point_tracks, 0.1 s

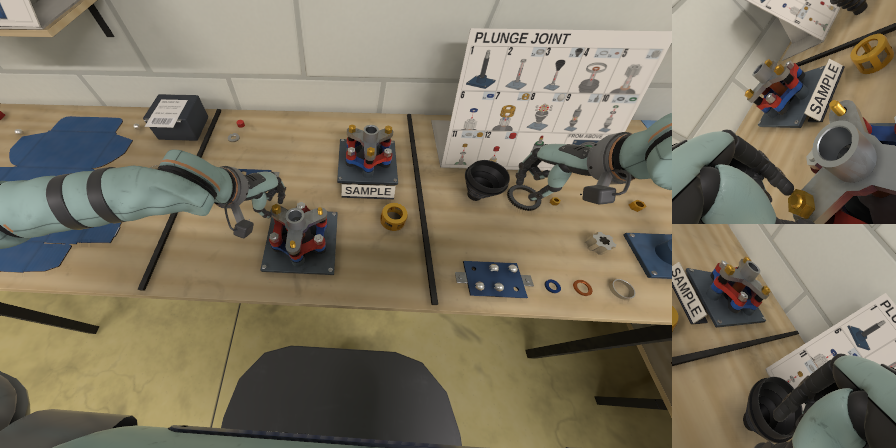R 341 -65 476, 0 51 86, -29 -82 49, 12, tips 12 22 105, 13 57 105, 6 36 62. L -126 -35 542, 4 47 88, -55 75 -38, 14, tips 13 -21 104, 13 -58 105, 6 -36 62. Base. Camera 539, -1 -52 -86
0: (579.1, 132.0, 0.373)
1: (532.4, 193.3, 0.468)
2: (520.9, 179.7, 0.483)
3: (0.012, 0.022, 0.105)
4: (0.013, 0.057, 0.105)
5: (0.006, 0.036, 0.062)
10: (255.1, 166.4, 0.436)
11: (267.6, 211.6, 0.535)
12: (278.3, 199.5, 0.548)
13: (0.013, -0.021, 0.104)
14: (0.013, -0.058, 0.105)
15: (0.006, -0.036, 0.062)
base: (0.000, 0.000, 0.000)

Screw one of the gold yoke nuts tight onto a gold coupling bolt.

4: (0.013, 0.057, 0.106)
5: (0.006, 0.036, 0.061)
10: (255.6, 166.5, 0.436)
11: (268.4, 211.0, 0.536)
12: (277.8, 200.4, 0.548)
13: (0.013, -0.025, 0.104)
14: (0.013, -0.055, 0.105)
